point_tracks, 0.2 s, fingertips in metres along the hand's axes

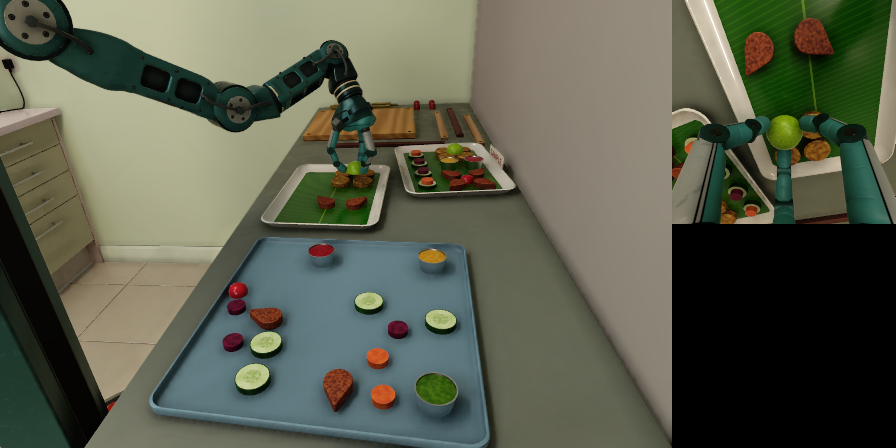R 47 -139 1052, 6 89 45, -60 -33 73, 40, tips 0 -27 152, 25 14 152, -24 14 153. Base. Camera 427, -6 -89 -46
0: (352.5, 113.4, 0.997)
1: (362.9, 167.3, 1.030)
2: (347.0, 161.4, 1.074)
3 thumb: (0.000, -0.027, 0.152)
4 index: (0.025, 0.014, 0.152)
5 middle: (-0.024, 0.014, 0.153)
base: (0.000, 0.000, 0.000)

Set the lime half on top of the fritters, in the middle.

0: (350.2, 110.4, 1.035)
1: (358.7, 161.7, 1.074)
2: (346.5, 157.6, 1.106)
3 thumb: (0.000, -0.023, 0.151)
4 index: (0.018, 0.010, 0.150)
5 middle: (-0.017, 0.010, 0.150)
